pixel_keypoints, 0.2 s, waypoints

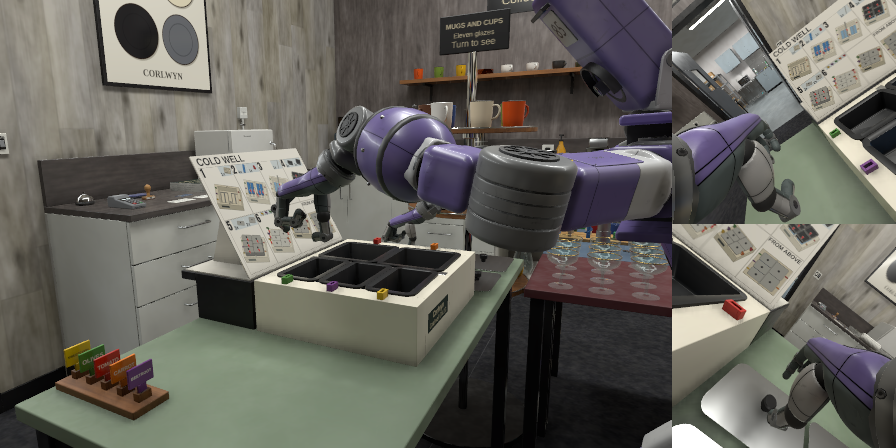R 181 79 1437, -13 96 26, -90 -23 37, 32, tips 15 14 124, 15 79 126, 7 44 74, -10 40 66. L -63 26 832, -13 95 27, 87 24 -44, 29, tips 16 -16 107, 16 -78 107, 6 -43 74, -10 -40 66. Base. Camera 426, -2 -98 -19

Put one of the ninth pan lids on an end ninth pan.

R566493503566553504552548502t500506500i500493500m500500500r500500500 L471419501t500501500i500500500m500500499r500500500 B500500500
